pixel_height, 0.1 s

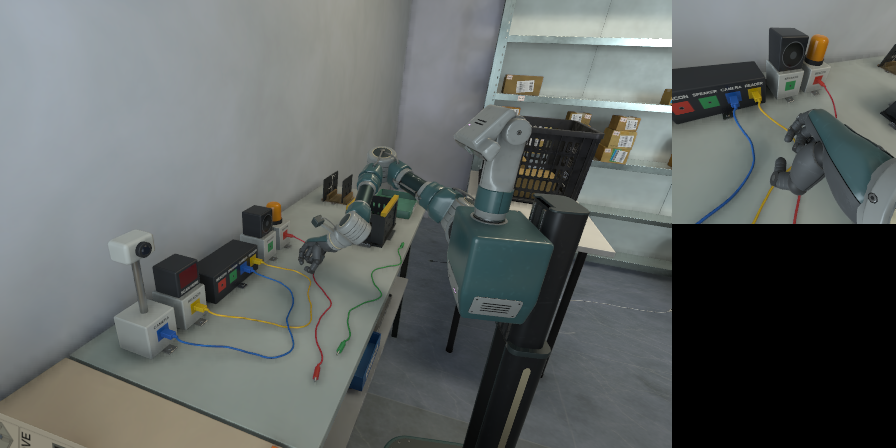R -69 562 958, -43 88 -21, -42 1 91, 15, tips 18 26 107, 18 68 108, 6 44 74, -10 40 66, -21 40 59. Base. Camera 630, 2 39 92, 100 -5 0

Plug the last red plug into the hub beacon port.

R304277066500483501501t500500500i500500500m500500500r500500500l500500500 B500500500
